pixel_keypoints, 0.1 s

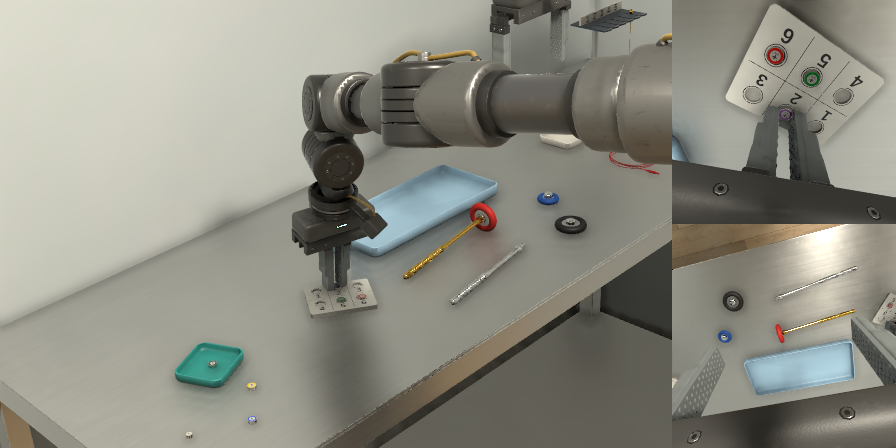R 266 -218 1528, 7 89 45, -72 36 -59, 110. L -2 80 1630, 1 84 55, -88 27 -40, 11. Camera 829, -7 -89 -45

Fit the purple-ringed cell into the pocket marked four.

R693137500 L496477500489584501506577500
